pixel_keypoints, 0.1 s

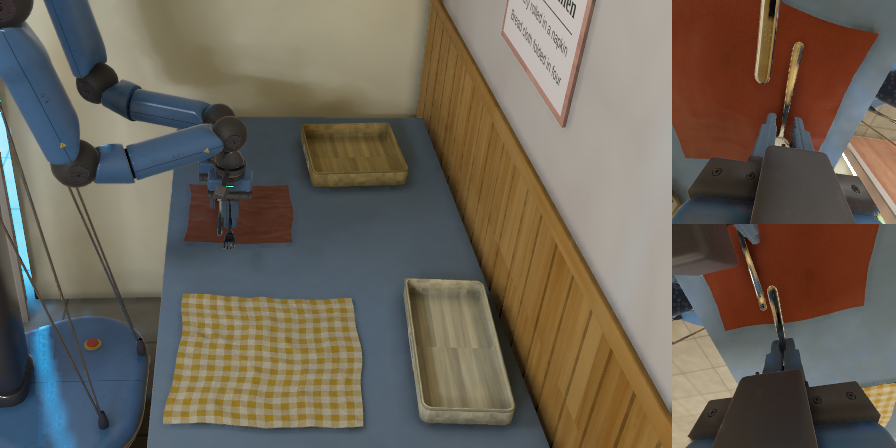R -238 -8 1963, -6 82 57, 100 1 10, 7. L -280 -53 2103, -6 82 57, -99 0 -11, 23. Base. Camera 1201, 6 -82 -57

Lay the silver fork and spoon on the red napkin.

R394419514390485513399485513 L381381505368445504394445505 B500500500
